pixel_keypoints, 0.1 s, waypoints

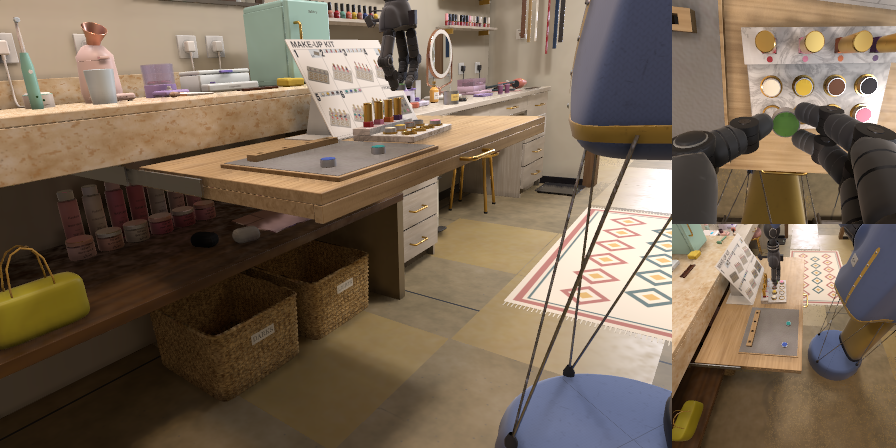R 154 -350 1142, 8 94 33, 62 -30 72, 20, tips 0 -22 176, 15 20 178, -15 19 178. Base. Camera 987, -7 -95 -31

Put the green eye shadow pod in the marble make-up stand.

R576207525574284529580283520t500508497i500493498m500494498 B500500500
